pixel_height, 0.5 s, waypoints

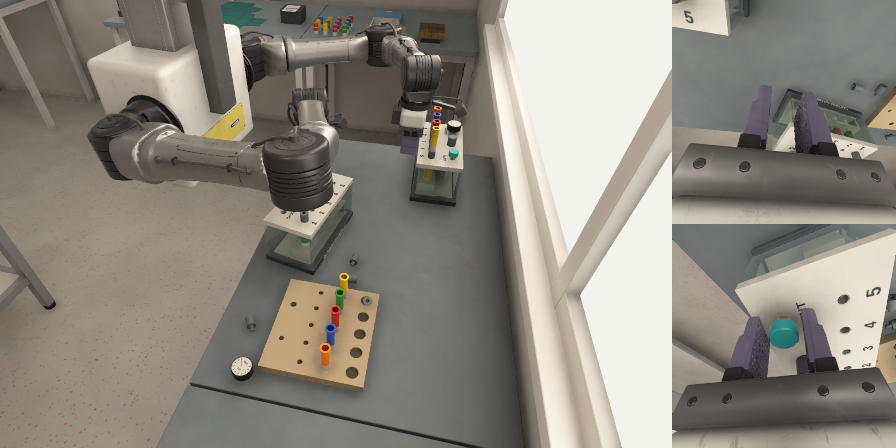R -55 591 850, 0 100 0, 83 0 -55, 34. L 178 522 857, 0 100 0, -24 0 -97, 26. Base. Camera 739, 0 67 74, 100 -1 0

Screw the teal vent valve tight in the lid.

R311169148500513500486 L409144217 B500500500
